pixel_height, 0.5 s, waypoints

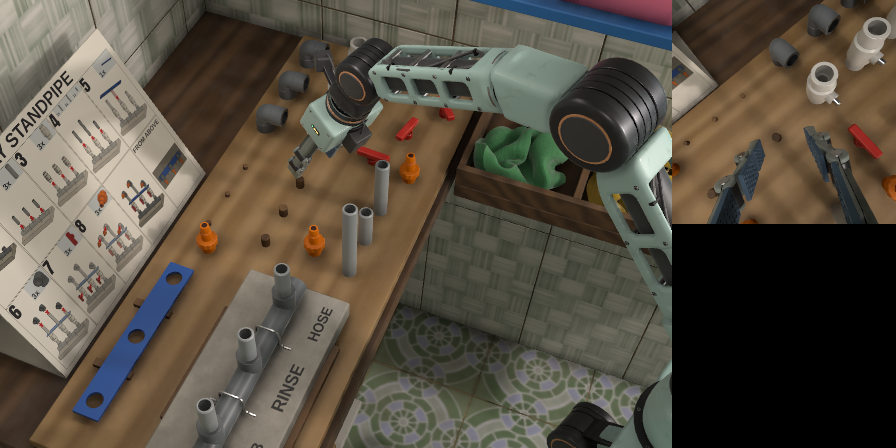R -38 1060 990, -28 91 32, 76 1 65, 56. Base. Camera 1156, 0 78 63, 100 0 0

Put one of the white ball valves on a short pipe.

R311116141500509500500
